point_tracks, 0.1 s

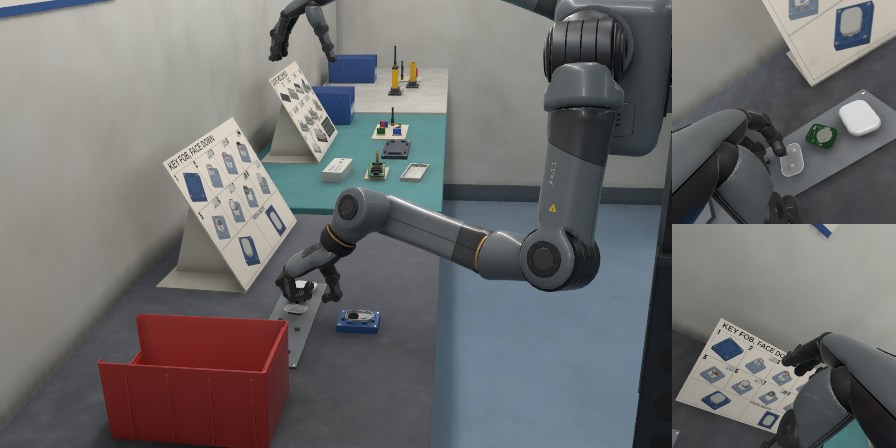R -63 -323 1460, 2 94 34, -91 -12 39, 96, tips 17 -13 122, 29 106 123, 6 107 125, -18 107 121. L -48 144 1407, 6 90 43, 99 -1 -12, 26, tips 17 -17 108, 27 -76 109, 6 -44 74, -13 -40 66. Camera 1446, -2 -94 -34
0: (299.8, -12.0, 1.420)
1: (329.8, 54.8, 1.437)
2: (275.4, 52.7, 1.483)
3: (0.017, -0.013, 0.122)
4: (0.029, 0.106, 0.123)
5: (0.006, 0.107, 0.125)
6: (-0.018, 0.107, 0.121)
10: (304.1, 243.0, 1.356)
11: (321.6, 301.2, 1.404)
12: (296.8, 301.2, 1.410)
13: (0.017, -0.017, 0.108)
14: (0.027, -0.076, 0.109)
15: (0.006, -0.044, 0.074)
16: (-0.013, -0.040, 0.066)

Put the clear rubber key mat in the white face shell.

0: (300.0, -12.1, 1.419)
1: (330.0, 54.7, 1.437)
2: (275.6, 52.6, 1.483)
10: (291.8, 244.9, 1.366)
11: (309.3, 302.9, 1.414)
12: (284.6, 302.0, 1.421)
14: (0.026, -0.076, 0.109)
15: (0.006, -0.044, 0.075)
16: (-0.013, -0.040, 0.067)
